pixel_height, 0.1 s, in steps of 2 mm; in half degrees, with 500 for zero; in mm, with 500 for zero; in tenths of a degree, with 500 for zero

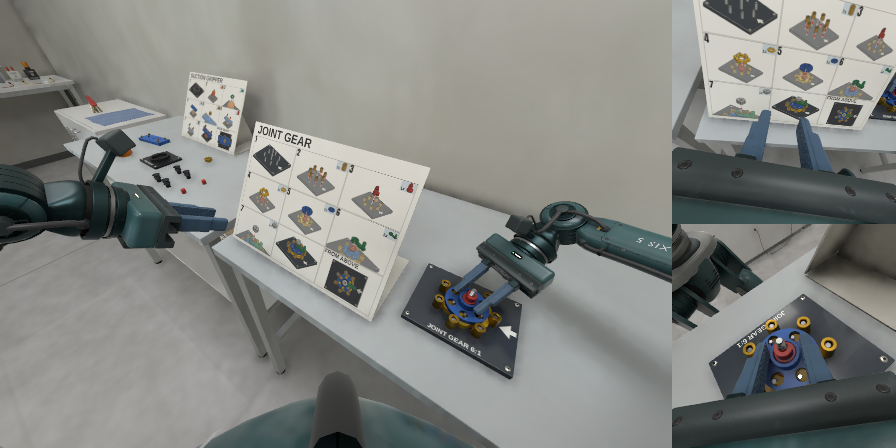R 251 395 260, -74 58 -35, -42 0 91, 37. L -206 252 317, 55 57 61, 74 0 -67, 32. Base. Camera 1296, 0 64 77, 100 0 0

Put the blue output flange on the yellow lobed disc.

R469296451500500500507 L212218522 B500500500
